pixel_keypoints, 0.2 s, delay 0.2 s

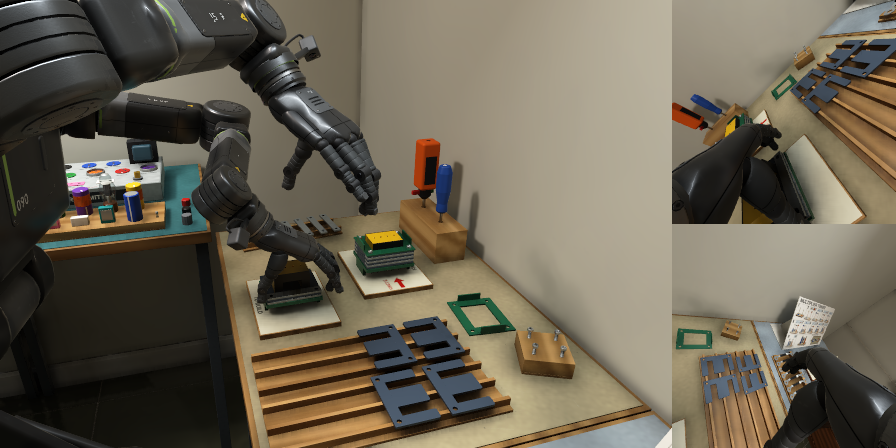R -3 -37 656, 3 91 40, 84 19 -50, 96, tips 15 -25 117, 21 93 126, 4 99 125, -13 117 116, -29 114 95. L -60 119 887, 6 88 47, -98 14 -14, 96, tips 16 21 119, 21 -113 120, 4 -98 126, -13 -114 118, -28 -111 98. Base. Camera 529, 0 -91 -42

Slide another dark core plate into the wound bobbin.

R493314500461445500536466500t500500500r500501500l500500500 L453509503427609498493592500t499500500i500500500m500500500r500500500l500499500 B500500500
